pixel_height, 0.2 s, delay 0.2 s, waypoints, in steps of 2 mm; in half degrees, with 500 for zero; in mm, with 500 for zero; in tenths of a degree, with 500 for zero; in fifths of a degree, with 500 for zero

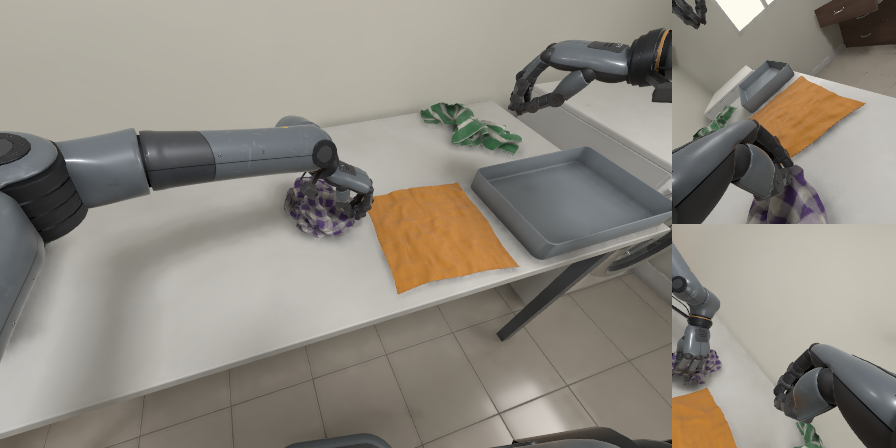R 317 240 482, -28 91 32, -61 -42 67, 0, tips 17 42 123, 24 54 124, 6 53 125, -13 52 121. L 38 479 455, -1 100 1, -98 0 -20, 0, tips 17 -45 121, 24 -57 124, 6 -57 124, -13 -53 121. Base. Head -7 49. Camera 1346, 0 75 66, 100 0 0

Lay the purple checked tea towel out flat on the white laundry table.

R521104553500500500500t501501500i500497499m500501500r500500500 L351211434500500501501t503481491i499515494m500506498r500499500 B500500500 E499500
